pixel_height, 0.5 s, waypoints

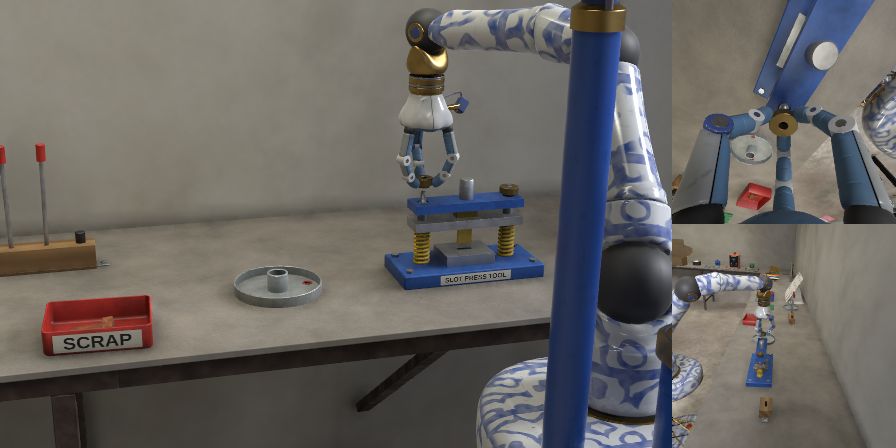R 152 476 1681, 0 100 0, 20 0 -98, 27, tips 0 -23 146, 18 10 146, -19 10 146. Base. Camera 657, 0 32 95, 100 0 0

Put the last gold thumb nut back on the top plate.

R423181174500500500485t500515494i480489489m519489489
